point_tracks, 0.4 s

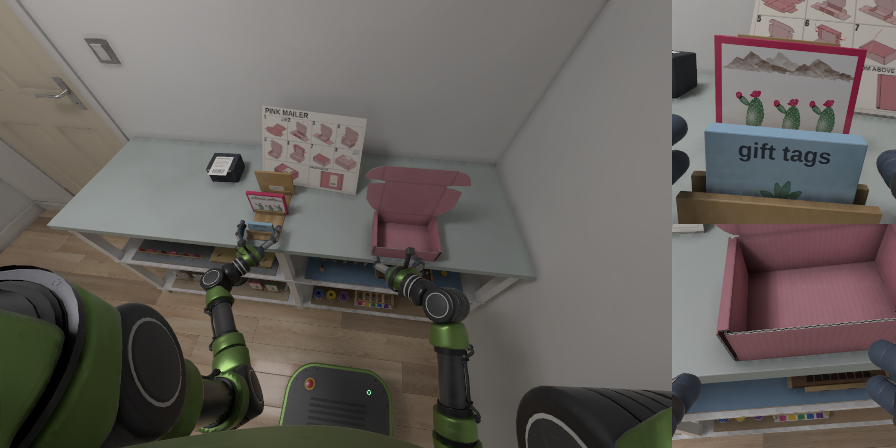R 183 111 744, 9 -24 97, 99 9 -7, 99, tips 0 -59 145, 12 57 147, -12 57 147. L -273 12 890, 11 -80 59, 99 9 -6, 113, tips 0 65 146, 12 -64 147, -12 -65 147. Base. Head 7 54. Camera 1586, 0 -58 -81
0: (402.5, 278.0, 0.628)
1: (375.7, 257.8, 0.748)
2: (415.5, 261.9, 0.740)
3: (0.000, -0.059, 0.145)
4: (0.012, 0.057, 0.147)
5: (-0.012, 0.057, 0.147)
10: (248.7, 255.6, 0.819)
11: (277.3, 228.1, 0.886)
12: (241.5, 224.8, 0.895)
13: (0.000, 0.065, 0.146)
14: (0.012, -0.064, 0.147)
15: (-0.012, -0.065, 0.147)
base: (0.000, 0.000, 0.000)
head: (0.121, 0.948)

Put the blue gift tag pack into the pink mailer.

0: (402.4, 277.9, 0.629)
1: (375.6, 257.7, 0.749)
2: (415.5, 261.8, 0.740)
4: (0.012, 0.058, 0.147)
10: (248.7, 255.6, 0.819)
11: (275.6, 228.0, 0.887)
12: (243.1, 224.9, 0.894)
13: (0.000, 0.060, 0.146)
14: (0.012, -0.057, 0.147)
15: (-0.012, -0.057, 0.147)
head: (0.118, 0.948)
